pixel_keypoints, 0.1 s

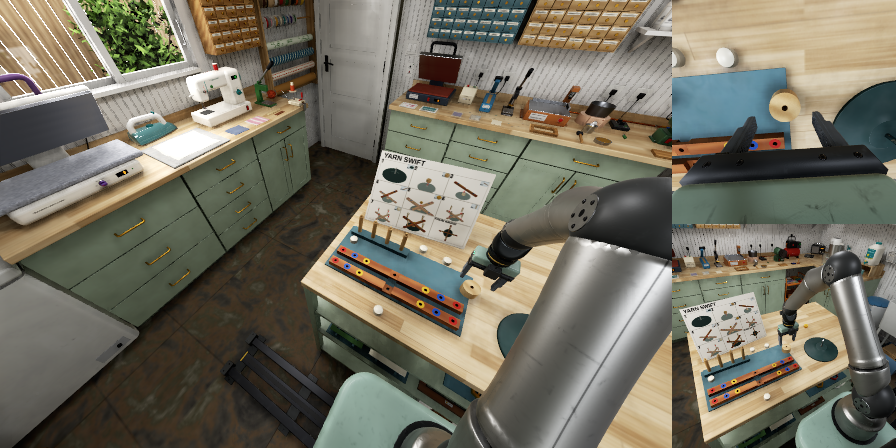R 451 177 710, 0 69 73, 85 38 -36, 80. Base. Camera 727, 0 -68 -73

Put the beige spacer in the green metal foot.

R657554521622575518656597519 B500500500
